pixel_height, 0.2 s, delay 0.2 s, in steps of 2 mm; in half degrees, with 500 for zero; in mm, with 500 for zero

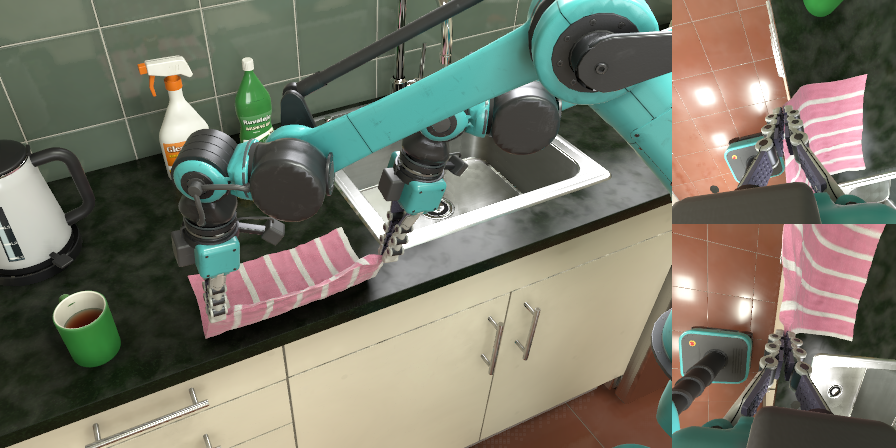R 61 660 710, -23 97 3, -35 -11 93, 2. L -192 662 599, -13 99 5, -40 -10 91, 2. Camera 1710, -2 65 76, 100 3 0

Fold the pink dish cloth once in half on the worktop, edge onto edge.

R383240525501503503499 L211297524501495501501
